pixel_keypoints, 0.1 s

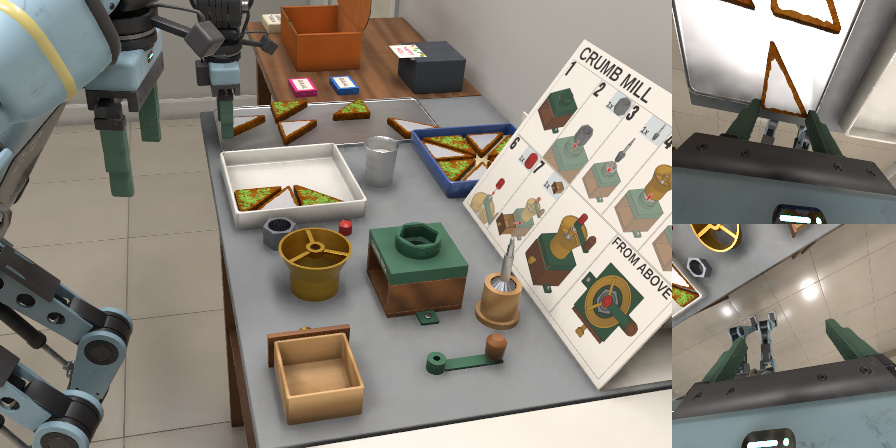R -205 -71 734, -4 84 54, -1 54 -84, 110. L -197 -181 1267, -4 84 54, 22 54 -81, 63. Base. Camera 580, 4 -84 -54

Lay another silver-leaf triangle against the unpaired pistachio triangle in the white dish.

R288227500 L389230483393344485391317483
